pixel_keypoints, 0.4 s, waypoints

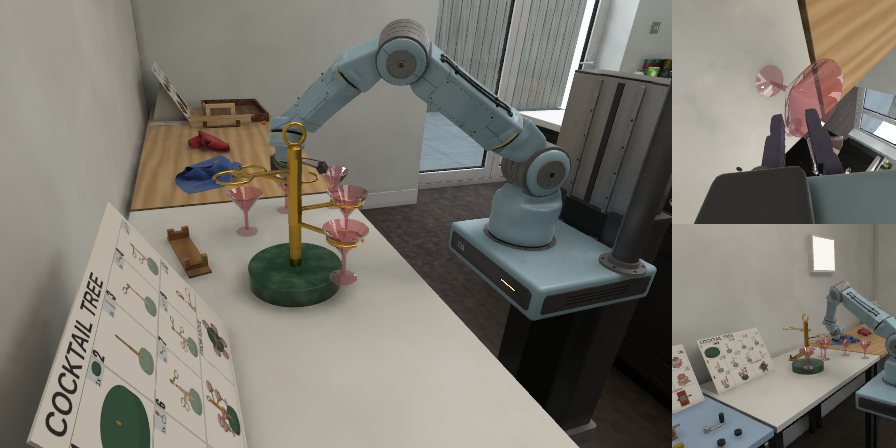R -134 -118 1197, -10 48 87, -10 -88 47, 22. Camera 524, 3 -90 -43

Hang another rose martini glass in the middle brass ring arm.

R451394503451444502450425502
